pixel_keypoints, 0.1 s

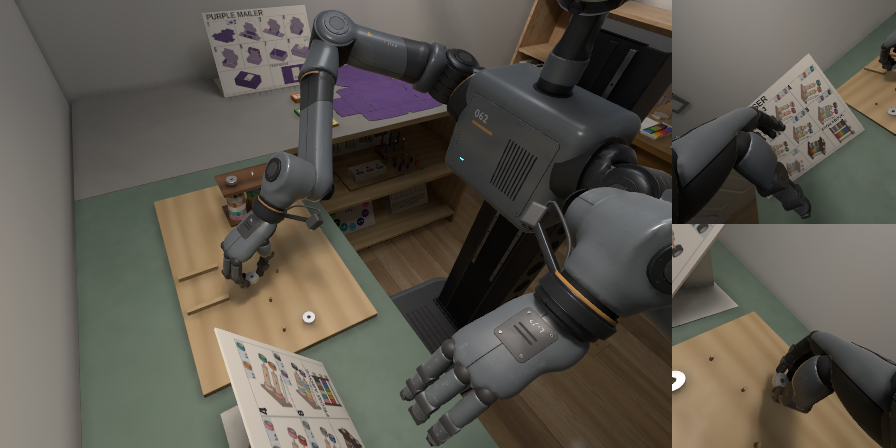R -168 102 700, -6 70 71, -79 41 -47, 17, tips 17 31 123, 25 65 124, 6 62 124, -13 40 62. L 138 173 390, -5 70 71, 90 -28 34, 96, tips 17 13 122, 29 -106 123, 6 -107 125, -18 -107 121. Base. Camera 660, 5 -70 -71

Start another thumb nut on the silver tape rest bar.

R410485520421543515414553521t501511497i500494498m500494497r500500497 L663650499 B500500500
